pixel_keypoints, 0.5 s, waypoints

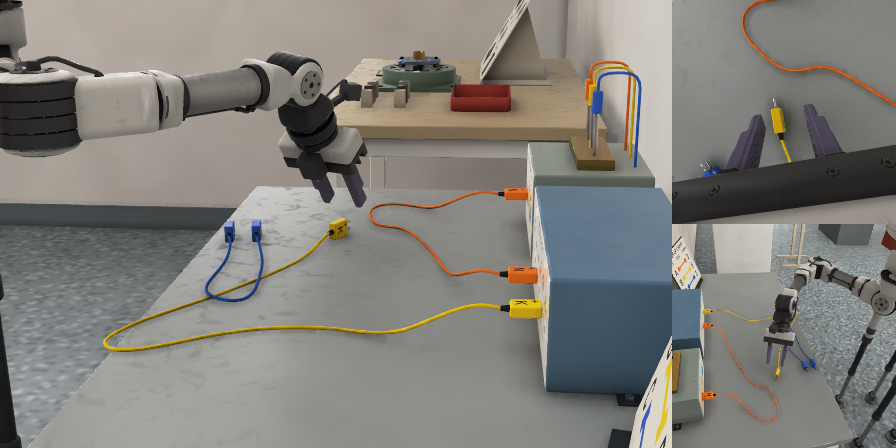R 10 -42 1517, 30 66 69, 85 13 -50, 44. Camera 452, -2 -96 -28

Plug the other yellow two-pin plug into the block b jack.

R480382504496469500533468498
